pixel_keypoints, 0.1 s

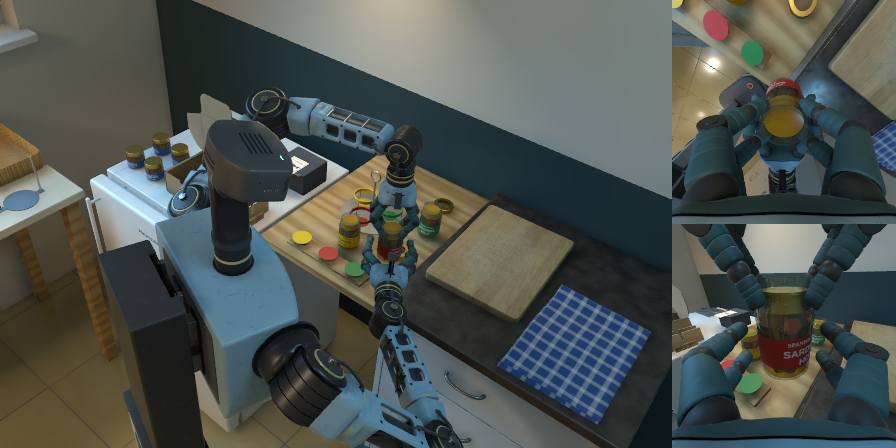R 124 57 1491, 8 -64 77, 100 9 -3, 75, tips 19 -45 131, 19 46 131, -19 46 131, -19 -46 131. L 129 8 1460, -5 77 64, 100 9 -2, 29, tips 19 22 129, 19 -23 130, -19 -22 130, -19 22 130. Base. Camera 1158, 5 -77 -64

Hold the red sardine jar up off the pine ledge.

R551590500534532500571538500t500500500i500501500m500501500r500499500 L561442498563506498547505498t499475489i501539479m501537480r501464480 B500500500
